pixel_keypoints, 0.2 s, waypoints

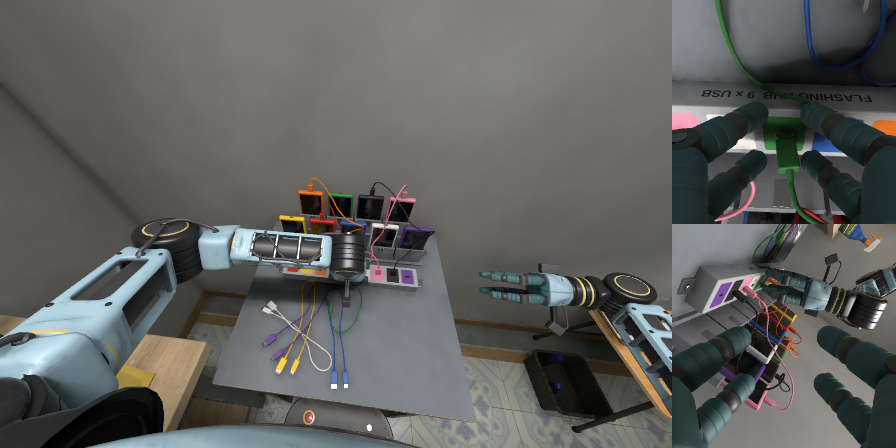R 351 136 507, -95 -2 30, -29 -11 -95, 41, tips 19 -29 131, 19 29 131, -19 29 131, -19 -29 131. L 37 140 631, 7 36 93, -99 -6 10, 20, tips 19 18 131, 19 -18 131, -19 -20 130, -19 20 130. Base. Camera 619, 0 -67 -75

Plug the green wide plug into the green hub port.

R718597499649586493658591506t500500500i500500500m500500500r500499500 L512558489505569491519571492t500500500i500500500m500500500r500499501 B500500500
